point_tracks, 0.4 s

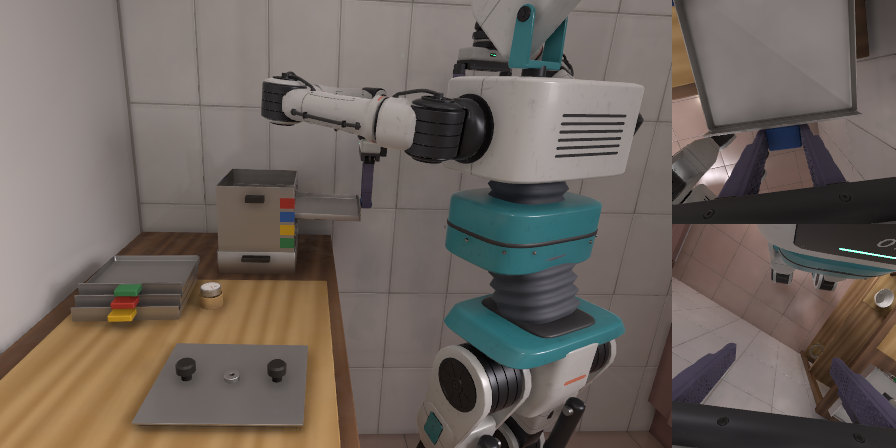R 345 -252 1068, -4 95 30, -89 10 -45, 128. L 79 -62 1164, -4 94 33, 1 -33 95, 43. Base. Camera 460, 4 -95 -30
0: (482.5, 68.7, 1.032)
1: (497.4, 120.5, 1.101)
2: (452.5, 120.5, 1.035)
10: (367.7, 155.0, 1.125)
11: (364.1, 196.5, 1.194)
12: (365.3, 203.0, 1.134)
base: (0.000, 0.000, 0.000)

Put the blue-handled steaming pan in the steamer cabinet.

0: (482.5, 68.8, 1.032)
1: (497.5, 120.6, 1.101)
2: (452.5, 120.6, 1.035)
10: (343.9, 154.4, 1.137)
11: (340.5, 196.0, 1.201)
12: (342.2, 201.4, 1.150)
